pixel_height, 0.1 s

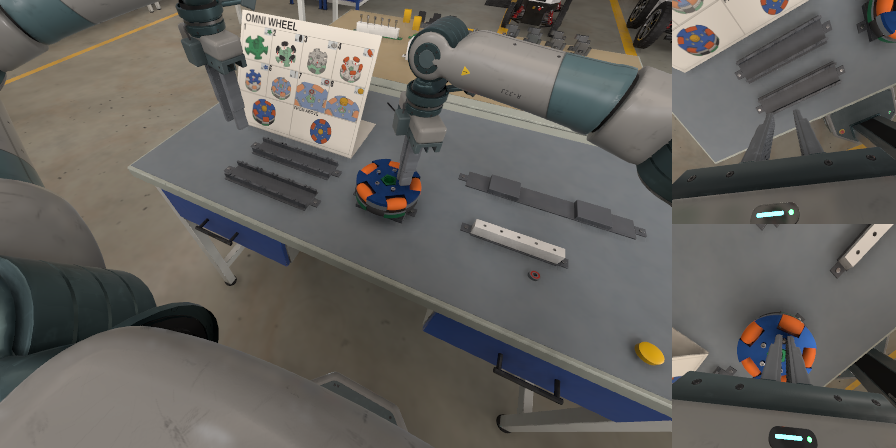R 153 432 457, 0 100 0, 11 0 -99, 8. L -217 341 544, 0 100 0, 71 0 -70, 35. Base. Camera 524, 0 80 60, 100 0 0

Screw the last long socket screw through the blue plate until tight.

R404176092500572500492 L235117183 B500500500
